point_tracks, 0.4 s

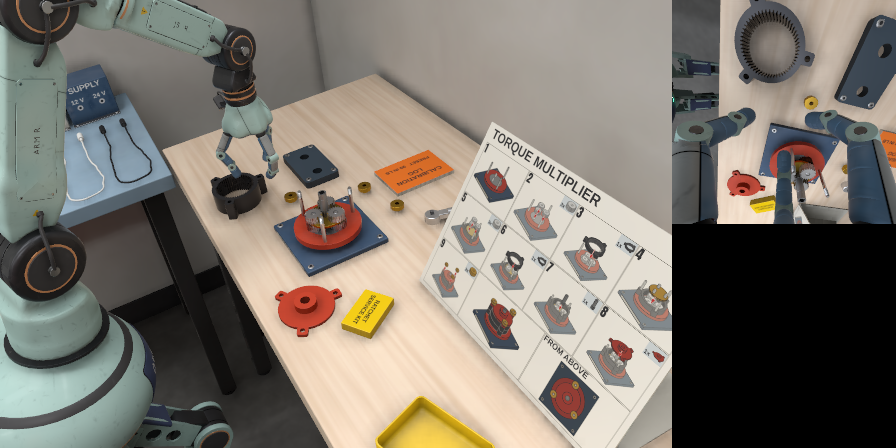R -152 -114 1262, 14 76 63, 97 -23 6, 61, tips 0 -45 146, 30 18 145, -30 18 145. Base. Camera 791, -14 -77 -62
0: (244.1, 111.9, 1.186)
1: (238.0, 169.7, 1.259)
2: (278.0, 160.5, 1.264)
3: (0.000, -0.045, 0.146)
4: (0.030, 0.018, 0.145)
5: (-0.030, 0.018, 0.145)
base: (0.000, 0.000, 0.000)

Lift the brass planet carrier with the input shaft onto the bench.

0: (285.2, 113.5, 1.117)
1: (270.9, 172.3, 1.199)
2: (324.8, 167.6, 1.184)
3: (0.000, -0.050, 0.147)
4: (0.043, 0.025, 0.147)
5: (-0.042, 0.025, 0.147)
